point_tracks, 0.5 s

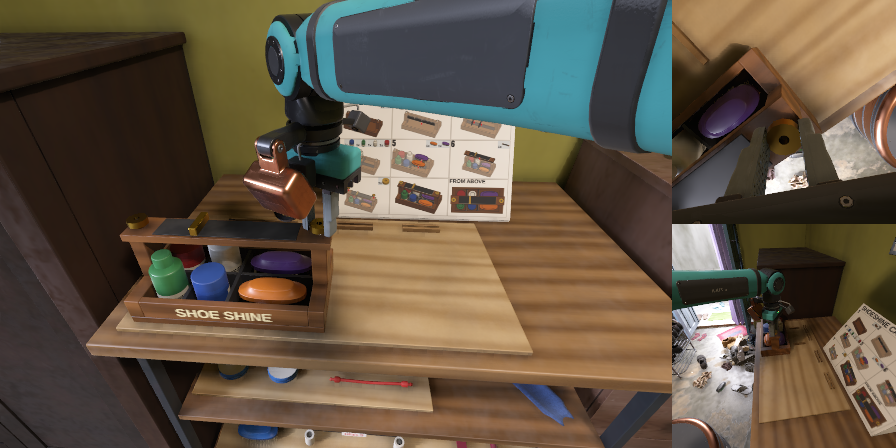R -24 -1 509, 2 83 55, 86 27 -43, 27. Camera 1245, -1 -83 -55
0: (314.5, 144.6, 0.443)
1: (305.4, 218.2, 0.519)
2: (332.0, 226.8, 0.499)

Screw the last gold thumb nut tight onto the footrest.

0: (314.7, 144.5, 0.442)
1: (320.0, 218.4, 0.517)
2: (316.7, 226.1, 0.500)
